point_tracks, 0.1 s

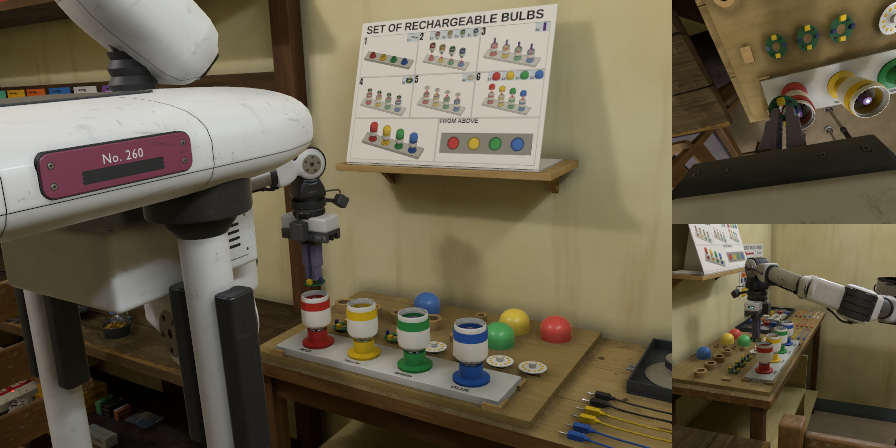R -45 98 1358, 6 97 24, 81 9 -58, 7. Base. Camera 1378, -6 -97 -23
0: (308.2, 213.7, 1.329)
1: (307.3, 271.3, 1.365)
2: (318.0, 273.1, 1.350)
base: (0.000, 0.000, 0.000)

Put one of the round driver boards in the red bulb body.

0: (307.8, 219.4, 1.305)
1: (306.6, 278.1, 1.342)
2: (318.2, 280.0, 1.325)
